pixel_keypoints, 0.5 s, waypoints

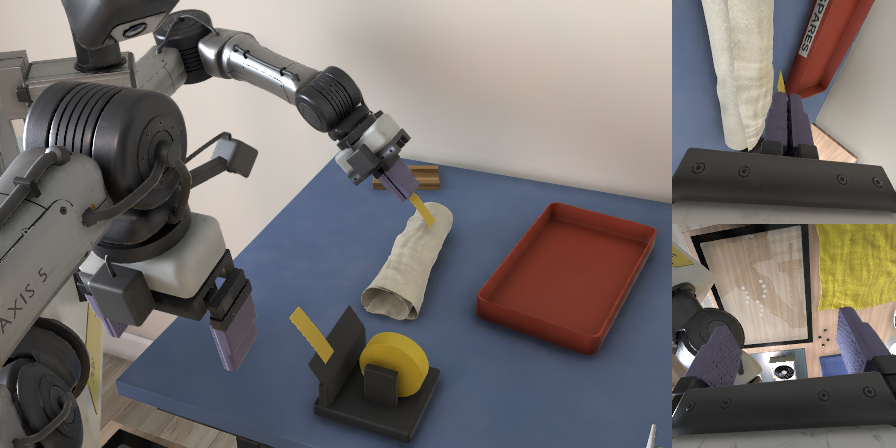R -120 78 580, 11 73 67, 92 18 -35, 94. L 104 -54 1123, 67 74 12, 63 -47 -62, 2. Base. Camera 669, -3 -85 -53

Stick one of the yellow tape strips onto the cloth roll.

R298476500 L501377521557462522550470519 B500500500
